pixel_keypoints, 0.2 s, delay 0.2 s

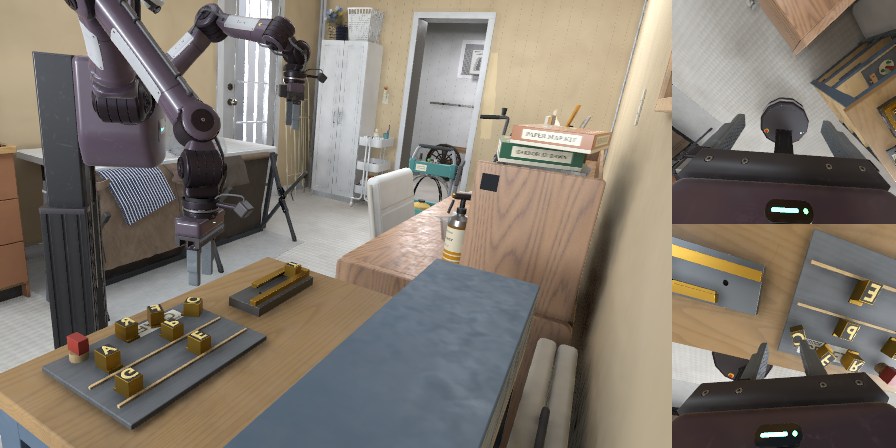R -261 96 874, -9 95 29, -16 28 -95, 44. L -137 -313 1404, -9 95 29, 24 31 -92, 110. Base. Camera 456, 9 -95 -29

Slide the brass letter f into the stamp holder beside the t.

R327496436327579437330601441 L458289500459352500452346500 B500500500
